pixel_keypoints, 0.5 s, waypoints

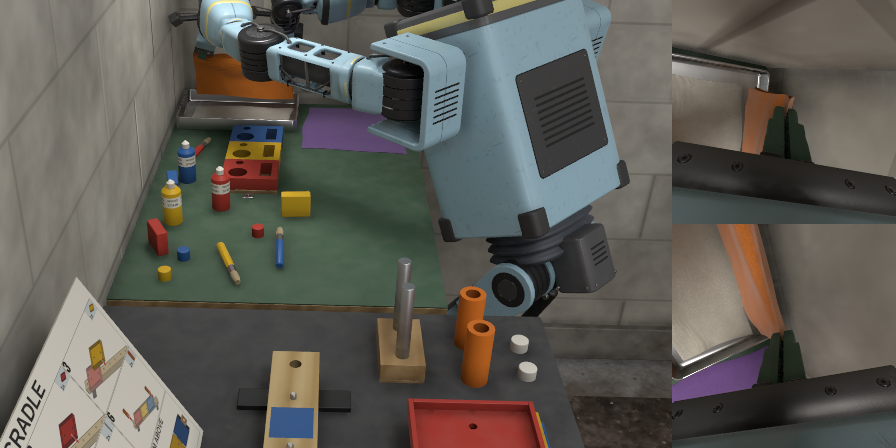R -133 -422 2194, -8 45 89, 3 -89 45, 2. L -334 -428 2190, -28 39 88, 10 -90 43, 2. Base. Camera 898, 3 -86 -50

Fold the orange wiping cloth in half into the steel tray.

R448215506446264506447257504 L375216506368253505367261506 B500500500
